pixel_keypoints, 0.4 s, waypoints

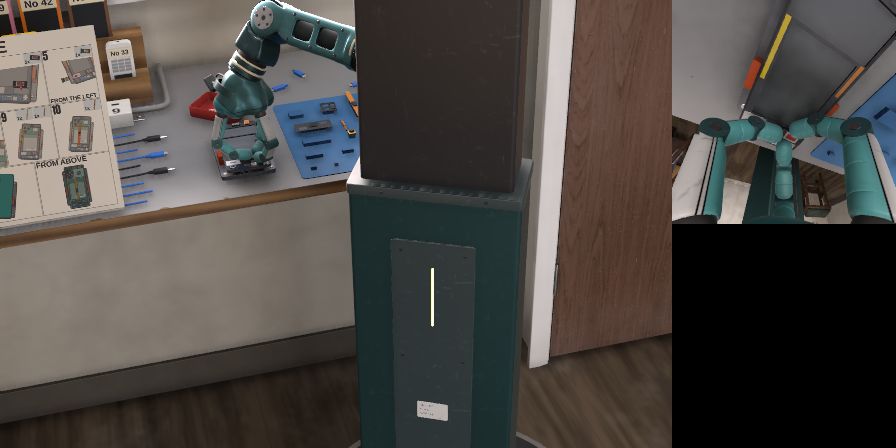R -140 -110 1909, 12 88 46, 97 -20 12, 12, tips 0 -11 134, 14 8 137, -14 8 137. Base. Camera 979, -5 -83 -55

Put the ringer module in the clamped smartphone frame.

R406305501411405501423401500t500501499i492495494m508495494 B500500500
